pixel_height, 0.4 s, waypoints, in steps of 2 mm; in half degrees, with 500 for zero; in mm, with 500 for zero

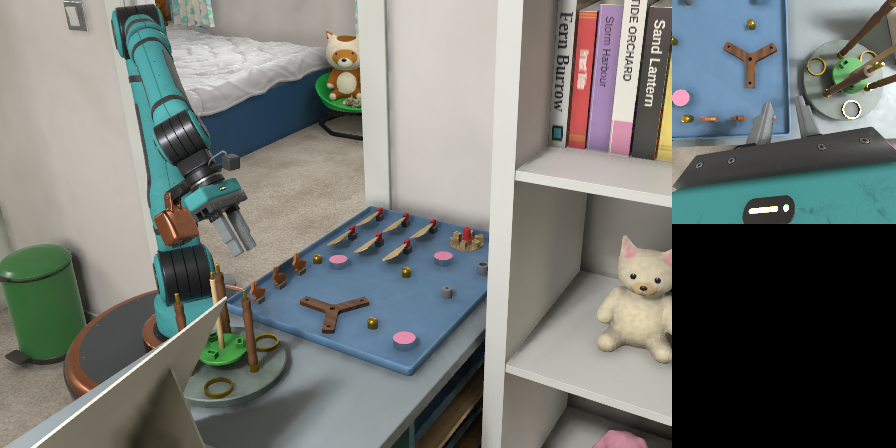R -200 574 1172, 45 81 -38, -43 -18 -88, 31. Camera 1494, -2 42 91, 100 6 0

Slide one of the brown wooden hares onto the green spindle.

R248266430491516489500
